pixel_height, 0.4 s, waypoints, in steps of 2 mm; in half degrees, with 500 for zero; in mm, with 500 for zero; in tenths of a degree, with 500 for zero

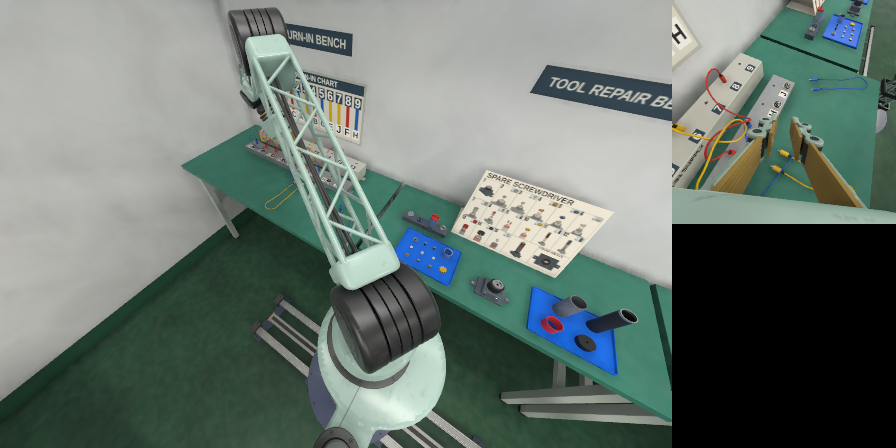R -159 668 973, 56 81 -17, -29 1 -96, 26. Base. Camera 1648, 0 78 63, 100 0 0

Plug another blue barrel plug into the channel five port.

R305172465483514456500 B500500500
